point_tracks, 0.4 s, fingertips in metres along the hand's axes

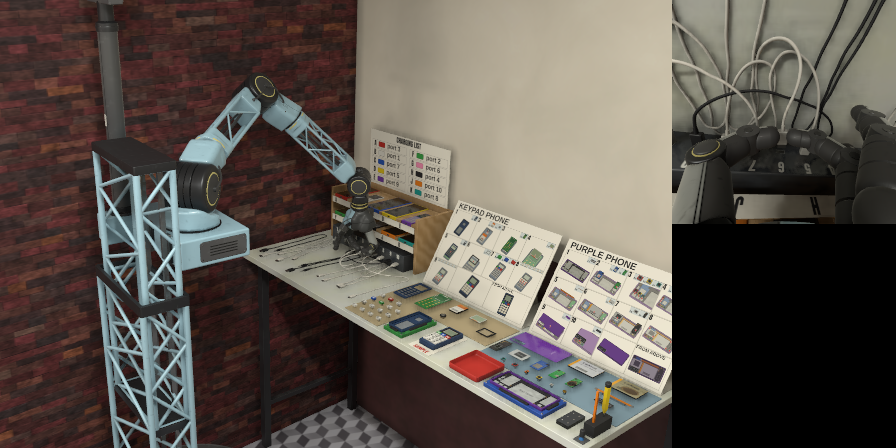R 89 98 2752, 3 87 48, -72 -32 62, 7, tips 0 -18 158, 30 96 176, 0 13 160, -30 95 176. Camera 1063, 1 -94 -34
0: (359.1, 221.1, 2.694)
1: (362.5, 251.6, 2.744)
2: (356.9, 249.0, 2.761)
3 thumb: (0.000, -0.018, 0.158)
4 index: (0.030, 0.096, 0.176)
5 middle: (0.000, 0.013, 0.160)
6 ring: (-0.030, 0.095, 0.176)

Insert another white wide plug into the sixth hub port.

0: (359.6, 220.9, 2.697)
1: (362.5, 251.0, 2.749)
2: (358.3, 249.2, 2.761)
3 thumb: (0.000, -0.008, 0.153)
5 middle: (0.000, -0.001, 0.152)
